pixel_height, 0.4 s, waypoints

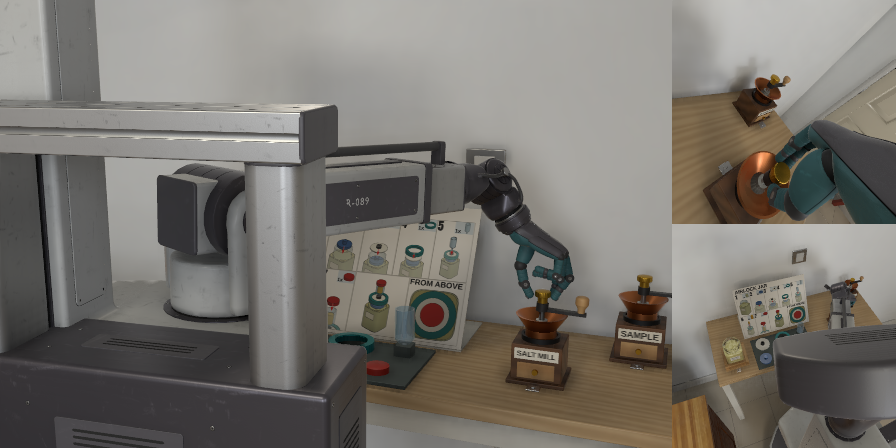R 373 430 1449, -2 100 -1, 100 2 -7, 29, tips 15 25 122, 24 69 123, 7 69 123, -8 31 77, -18 32 67. Base. Camera 594, 0 21 98, 100 0 0

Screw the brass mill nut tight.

R542290165502396500499t500500500i501500500m500500500r500501501l500501504 B500500500
